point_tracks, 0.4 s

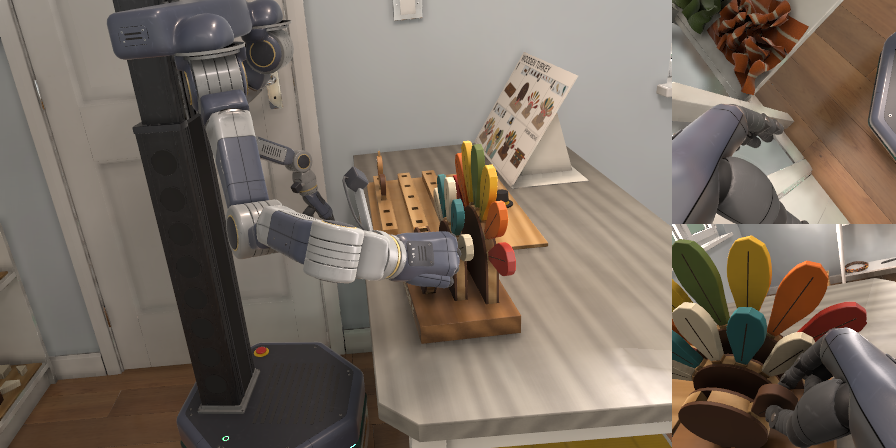R 149 51 905, 20 22 95, 98 -11 -18, 3, tips 15 34 124, 16 59 126, 7 45 63, -10 43 56, -22 42 51. L -74 33 1834, -32 84 43, -94 -35 -2, 96, tips 15 12 123, 21 -106 124, 4 -106 125, -13 -107 122, -28 -104 102. Base. Camera 1310, -11 -91 -40
0: (428.2, 242.0, 0.790)
1: (424.8, 257.2, 0.907)
2: (439.9, 255.8, 0.903)
3: (0.015, 0.034, 0.124)
4: (0.016, 0.059, 0.126)
5: (0.007, 0.045, 0.063)
6: (-0.010, 0.043, 0.056)
7: (-0.022, 0.042, 0.051)
10: (323.0, 200.3, 1.783)
11: (293.5, 227.1, 1.833)
12: (328.6, 240.0, 1.835)
13: (0.015, 0.012, 0.123)
14: (0.021, -0.106, 0.124)
15: (0.004, -0.106, 0.125)
16: (-0.013, -0.107, 0.122)
17: (-0.028, -0.104, 0.102)
base: (0.000, 0.000, 0.000)

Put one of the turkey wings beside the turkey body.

0: (428.1, 240.8, 0.770)
1: (419.5, 257.0, 0.888)
2: (445.3, 254.5, 0.881)
3: (0.015, 0.023, 0.124)
4: (0.015, 0.070, 0.126)
5: (0.007, 0.044, 0.067)
6: (-0.010, 0.042, 0.059)
7: (-0.021, 0.041, 0.054)
base: (0.000, 0.000, 0.001)
